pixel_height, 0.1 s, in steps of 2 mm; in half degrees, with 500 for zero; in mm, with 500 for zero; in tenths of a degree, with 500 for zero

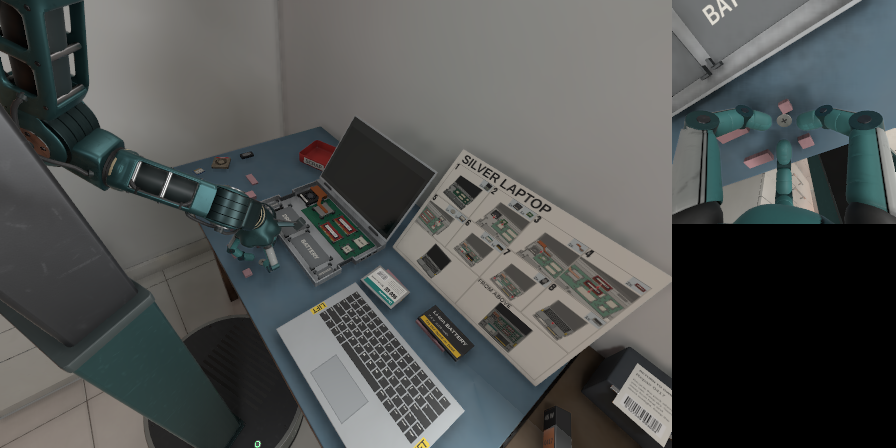R -132 605 447, -1 100 -1, -38 -1 -92, 32, tips 0 -24 136, 21 12 137, -21 12 136. Base. Camera 1419, 6 72 69, 100 -8 0

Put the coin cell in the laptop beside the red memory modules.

R262261401500503500499t500500500i500500500m500500500 B500500500
